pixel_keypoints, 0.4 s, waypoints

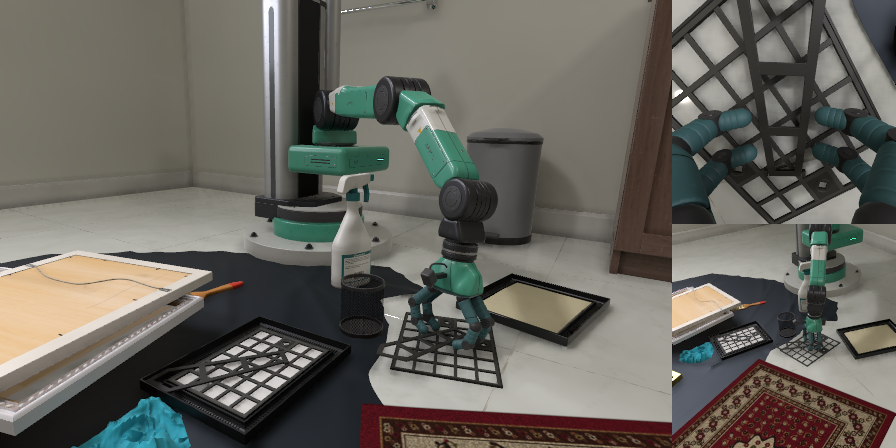R 195 206 747, -12 98 14, -66 -19 73, 52, tips 18 -34 133, 18 33 133, -18 34 133, -18 -33 133. Camera 367, 2 -98 -22

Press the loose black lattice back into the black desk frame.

R614580492618682516597668489t500509498i500494498m500491498r500512498
